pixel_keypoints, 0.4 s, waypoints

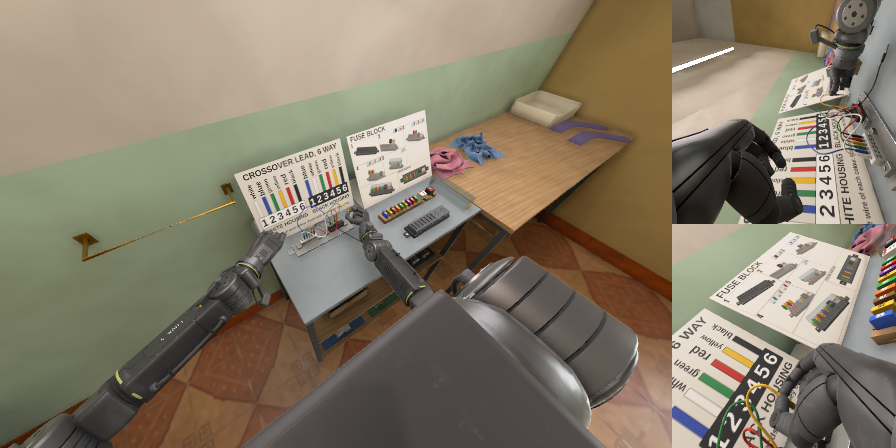R 41 -46 832, -84 -39 39, 55 -55 63, 0, tips 15 34 90, 16 45 91, 5 38 53, -8 35 47, -18 36 43. L -177 52 643, -17 -18 97, -66 75 2, 6, tips 15 -26 90, 15 -53 92, 5 -37 62, -8 -34 56, -18 -33 49. Base. Head -34 50. Camera 699, 0 -64 -77

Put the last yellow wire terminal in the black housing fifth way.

R525514516501484516506481522t503521484i505480484m500500500r500500500l500500500 L433545499434532500442519499t500500500i500500500m500500500r500500500l501500499 B500500500 E501500
